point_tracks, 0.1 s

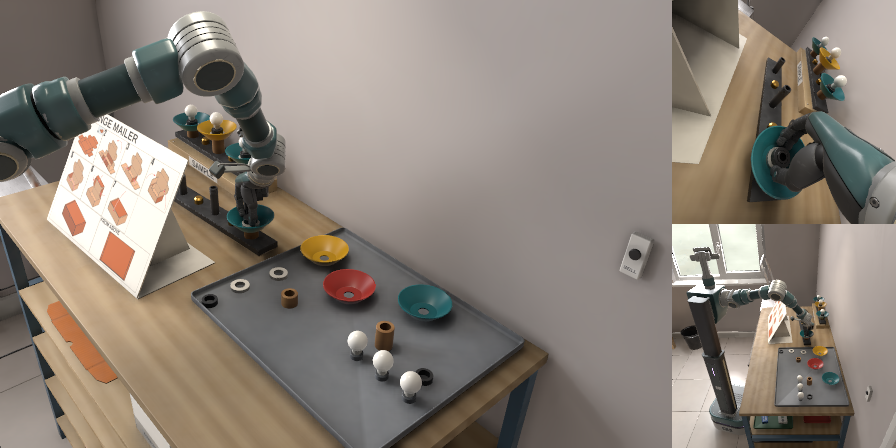R -199 -19 1398, -4 86 51, -41 -48 78, 31, tips 15 22 124, 24 68 125, 6 69 125, -10 43 56, -22 41 51. Base. Camera 787, 3 -86 -52
0: (245.8, 167.1, 1.336)
1: (251.0, 220.1, 1.378)
2: (244.3, 209.4, 1.418)
3: (0.015, 0.022, 0.124)
4: (0.024, 0.068, 0.125)
5: (0.006, 0.069, 0.125)
6: (-0.010, 0.043, 0.056)
7: (-0.022, 0.041, 0.051)
base: (0.000, 0.000, 0.000)

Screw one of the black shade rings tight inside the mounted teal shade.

0: (245.8, 167.0, 1.337)
1: (251.4, 220.7, 1.375)
2: (243.8, 208.6, 1.421)
3: (0.015, 0.019, 0.124)
4: (0.024, 0.073, 0.125)
5: (0.006, 0.073, 0.125)
6: (-0.010, 0.041, 0.063)
7: (-0.021, 0.039, 0.057)
